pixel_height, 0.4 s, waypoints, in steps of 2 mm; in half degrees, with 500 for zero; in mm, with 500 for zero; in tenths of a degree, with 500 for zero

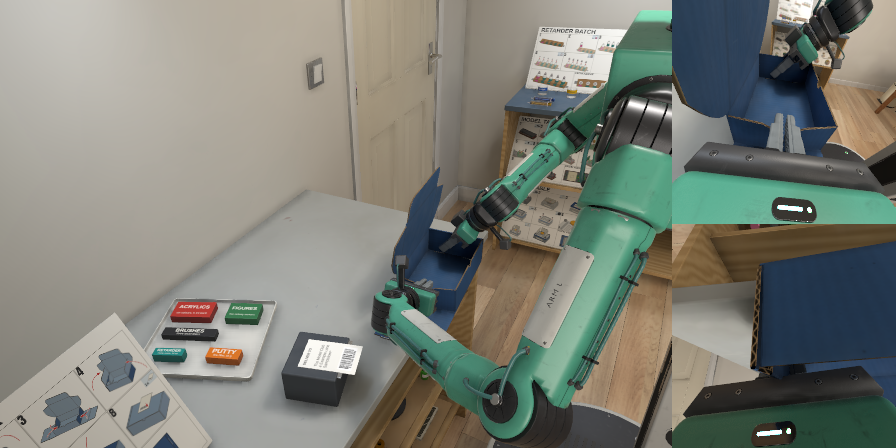R 240 800 1184, -54 77 34, -46 6 -88, 13. L 156 769 975, 48 33 82, 86 3 -51, 5. Base. Camera 1649, -4 52 86, 100 7 0

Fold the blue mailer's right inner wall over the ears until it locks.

R444250413502501500499 L426287436498500500503
